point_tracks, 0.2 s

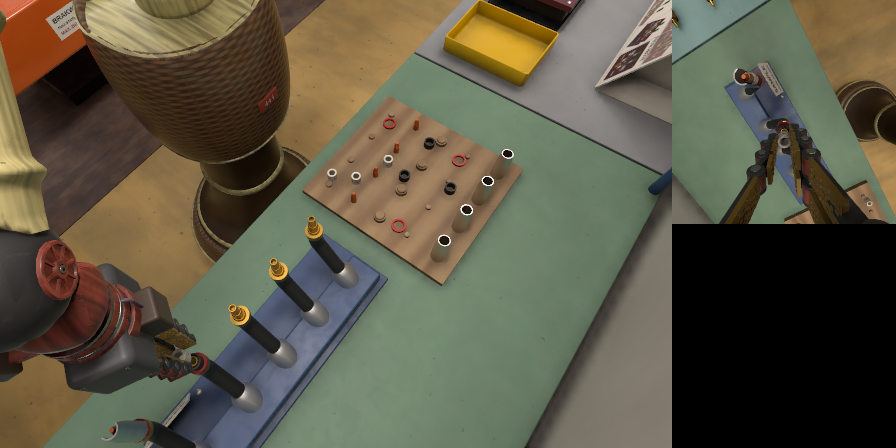R -186 153 496, 5 43 90, -42 -81 41, 16. Camera 711, -5 -44 -90
0: (123.6, 334.6, 0.388)
1: (178.6, 370.1, 0.488)
2: (170.4, 340.8, 0.503)

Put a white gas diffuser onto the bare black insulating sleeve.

0: (124.9, 334.4, 0.389)
1: (178.9, 367.4, 0.491)
2: (171.9, 342.6, 0.503)
